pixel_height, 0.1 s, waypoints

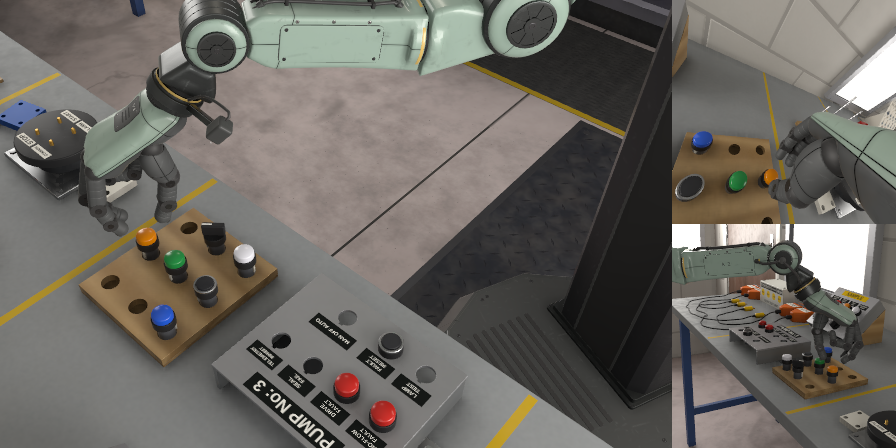R -247 632 633, 0 100 0, -97 0 -22, 32, tips 20 31 149, 31 82 150, 8 82 150, -14 48 79. Camera 723, 0 72 70, 100 0 0

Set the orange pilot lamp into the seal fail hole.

R141223073500502500499t500500500i500500500m500499500r500500500
